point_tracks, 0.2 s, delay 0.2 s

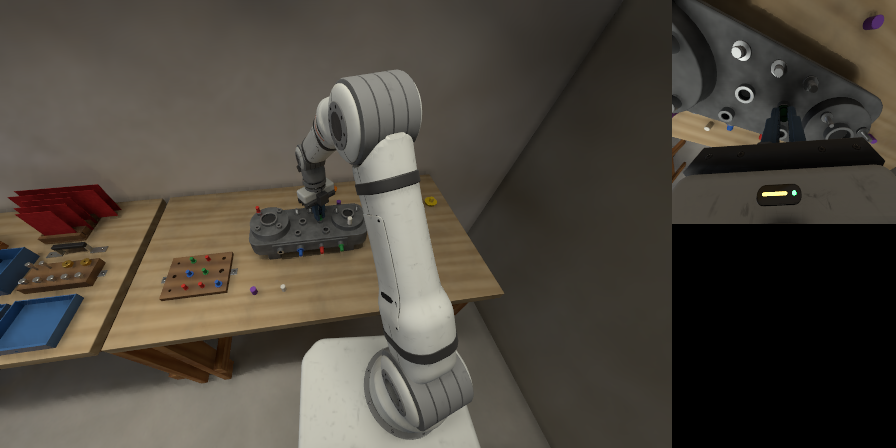R -55 -29 809, 6 71 71, 79 -47 40, 11. Base. Head -3 49. Camera 725, 0 -65 -76
0: (314.3, 185.4, 0.724)
1: (314.9, 216.4, 0.802)
2: (322.3, 212.4, 0.815)
base: (0.000, 0.000, 0.000)
head: (-0.051, 0.862)

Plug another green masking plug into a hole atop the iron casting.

0: (314.0, 184.7, 0.722)
1: (312.7, 216.9, 0.797)
2: (323.7, 210.8, 0.816)
